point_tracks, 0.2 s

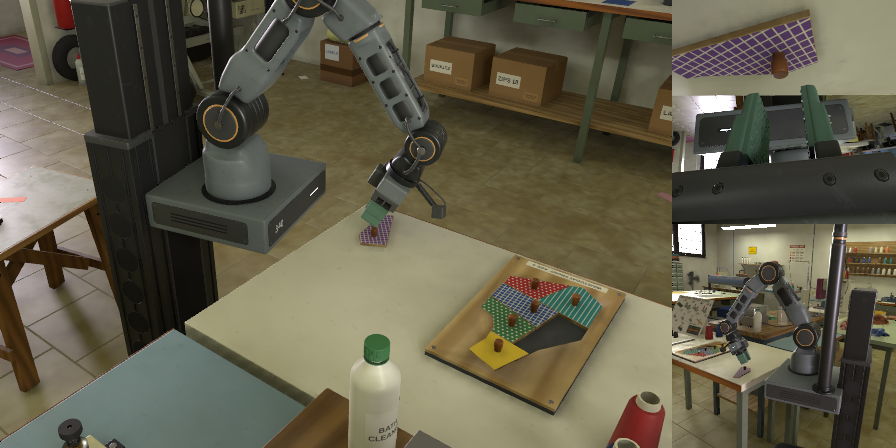R 76 -23 1281, -48 68 55, -29 47 -83, 30. Base. Camera 677, 1 -87 -50
0: (405.2, 168.1, 1.214)
1: (375.8, 206.1, 1.302)
2: (370.0, 217.4, 1.260)
base: (0.000, 0.000, 0.000)

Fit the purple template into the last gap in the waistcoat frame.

0: (405.1, 170.0, 1.217)
1: (375.7, 207.6, 1.304)
2: (369.8, 219.0, 1.263)
